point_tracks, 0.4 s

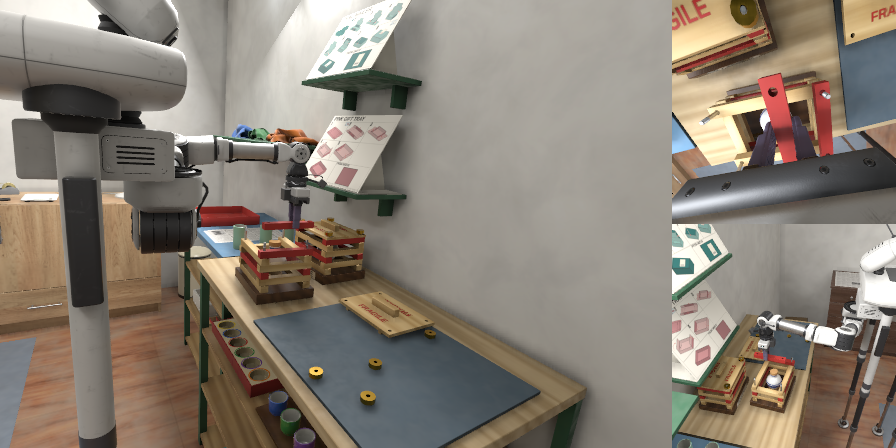R -135 -1 1200, -8 97 21, 49 23 -84, 23. Base. Camera 490, 9 -97 -21
0: (295.3, 185.3, 1.175)
1: (290.4, 221.1, 1.218)
2: (295.7, 224.1, 1.182)
base: (0.000, 0.000, 0.000)

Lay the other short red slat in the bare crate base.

0: (277.0, 180.0, 1.246)
1: (273.5, 214.1, 1.287)
2: (276.9, 216.3, 1.259)
